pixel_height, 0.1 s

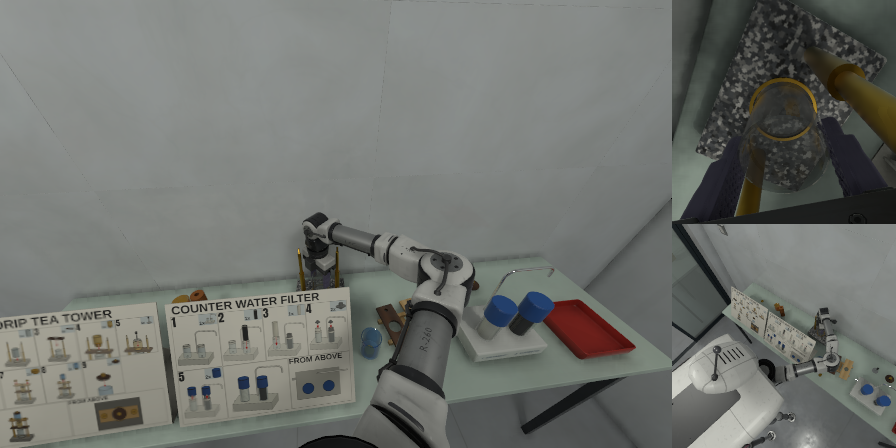R -56 600 532, 0 100 -1, 69 -1 -72, 57. Base. Camera 700, 0 57 82, 100 0 0

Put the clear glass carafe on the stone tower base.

R319278099500500500515 B500500500
